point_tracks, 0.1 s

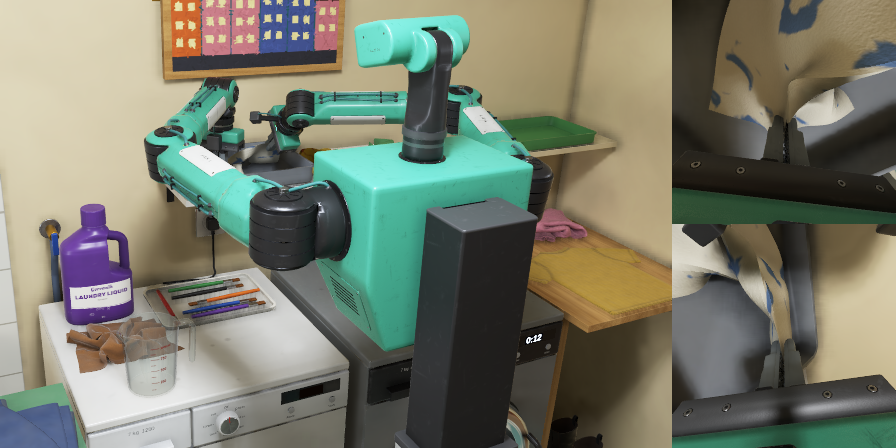R -169 -203 2071, -41 33 85, -27 -94 23, 3. L -287 -121 1995, -5 92 38, 96 15 -24, 3. Base. Camera 991, 5 -93 -38
0: (286.3, 123.8, 1.969)
1: (270.6, 148.0, 2.068)
2: (268.4, 140.0, 2.073)
10: (219.0, 127.5, 1.949)
11: (223.6, 175.0, 1.993)
12: (215.1, 173.7, 1.998)
base: (0.000, 0.000, 0.000)

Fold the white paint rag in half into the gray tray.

0: (286.3, 123.9, 1.969)
1: (270.4, 147.6, 2.069)
2: (268.5, 140.5, 2.074)
10: (218.7, 128.7, 1.951)
11: (222.8, 176.1, 1.994)
12: (214.9, 174.9, 1.999)
